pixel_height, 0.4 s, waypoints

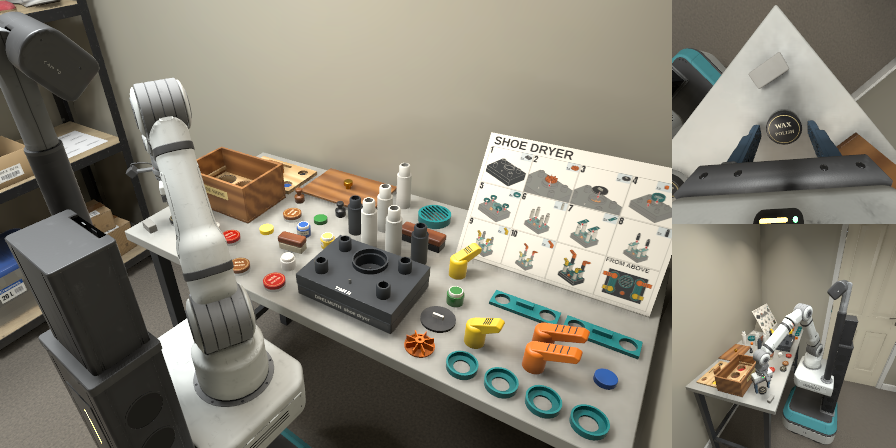R -472 725 1171, 0 100 0, -26 -1 97, 66. Base. Camera 752, -2 55 83, 100 4 0

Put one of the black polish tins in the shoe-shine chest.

R177213026500500500473
